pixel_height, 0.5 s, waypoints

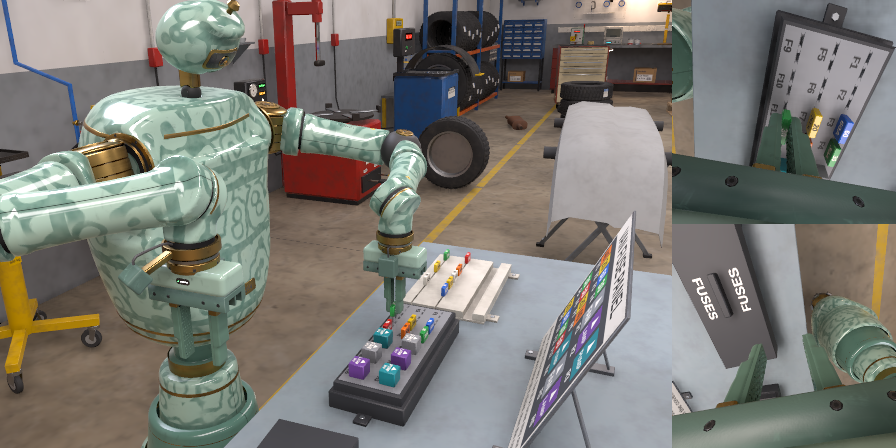R -180 397 679, -1 100 1, -92 -1 39, 40. L 100 528 1056, 0 100 1, 90 0 -44, 7. Base. Camera 618, -1 32 95, 100 3 0

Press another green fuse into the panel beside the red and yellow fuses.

R202349222 L394307085500500500493 B500500500
